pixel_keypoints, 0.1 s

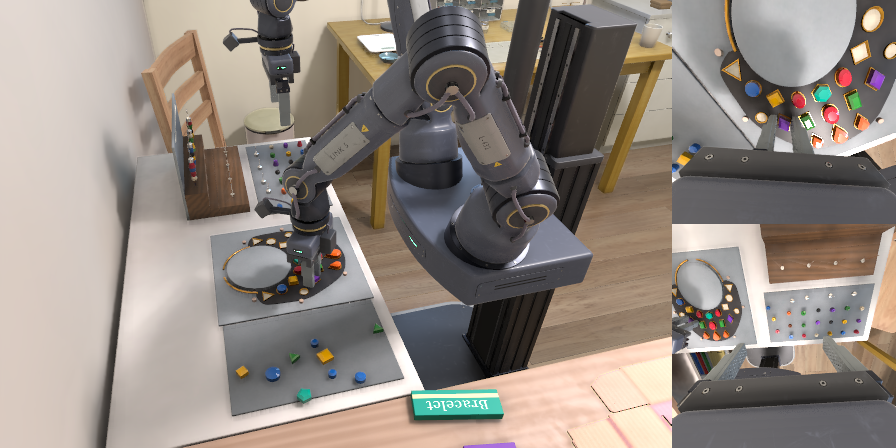R -119 -247 1086, 0 79 61, -26 -59 77, 110. L -46 100 983, 0 80 61, 34 -57 75, 20. Camera 1497, 0 -79 -61

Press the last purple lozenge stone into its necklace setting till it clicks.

R440241500 L473500498480563502470587495
